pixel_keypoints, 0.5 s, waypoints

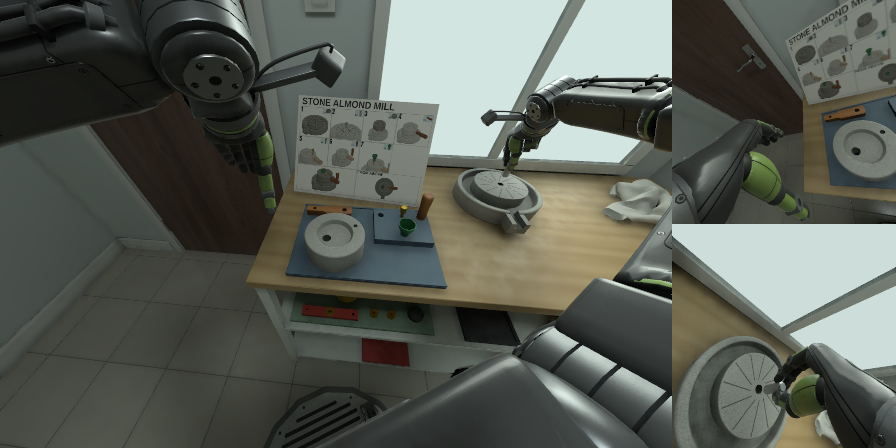R 503 -172 643, 25 74 62, 36 -67 65, 7, tips 16 35 124, 24 58 125, 7 57 125, -10 43 56, -22 42 51. L -118 -67 367, 0 71 71, 36 66 -66, 96, tips 15 12 123, 21 -106 124, 4 -106 125, -13 -107 122, -28 -104 102. Base. Camera 478, 0 -70 -71

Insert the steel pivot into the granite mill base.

R685351519674416521673412512t501515495i498493498m499494497r500499500l500500500 L406320500 B500500500
